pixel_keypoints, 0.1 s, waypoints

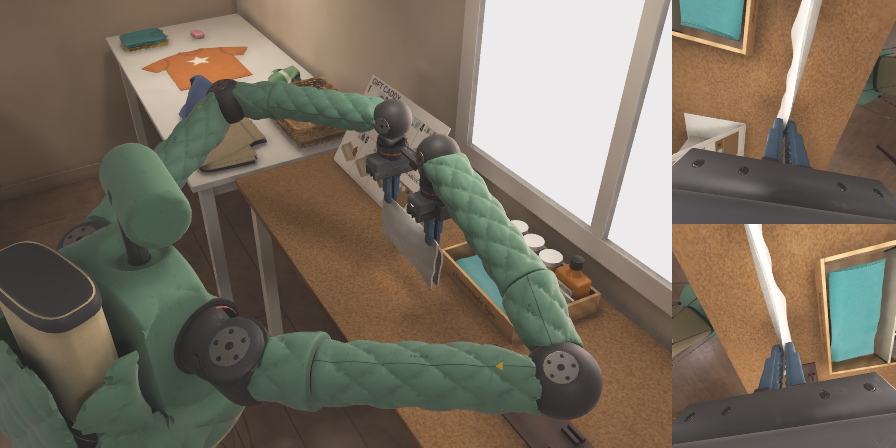R 212 32 1396, 3 81 58, 91 -27 32, 6. L 132 -66 1535, 4 81 59, -91 27 -31, 6. Base. Camera 1057, -4 -81 -59

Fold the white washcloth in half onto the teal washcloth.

R619464478609536478622529480 L573403481566470480577465482 B500500501
